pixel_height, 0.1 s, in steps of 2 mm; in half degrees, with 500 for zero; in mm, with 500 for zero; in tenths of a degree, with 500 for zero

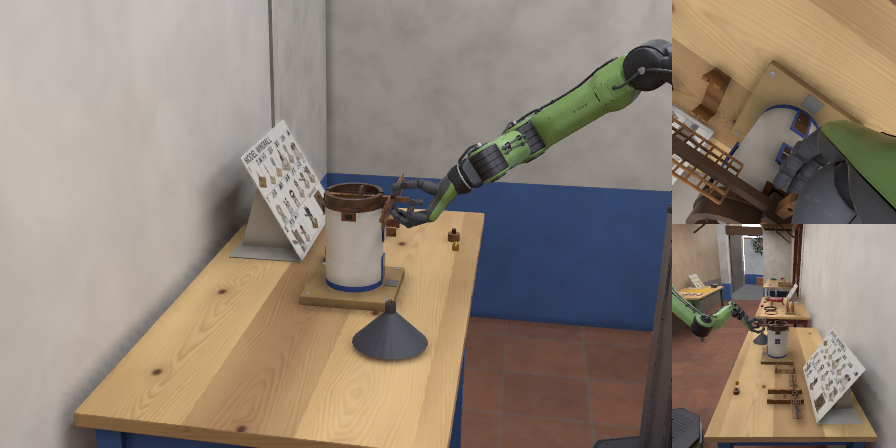R 132 614 1883, -98 -3 21, -3 100 -1, 40, tips 15 19 125, 24 74 125, 7 75 125, -10 41 63. Base. Camera 1643, 0 34 94, 100 0 0

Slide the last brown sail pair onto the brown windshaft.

R396198514500500500501t500499500i500500500m500500500r500500502 B500500500
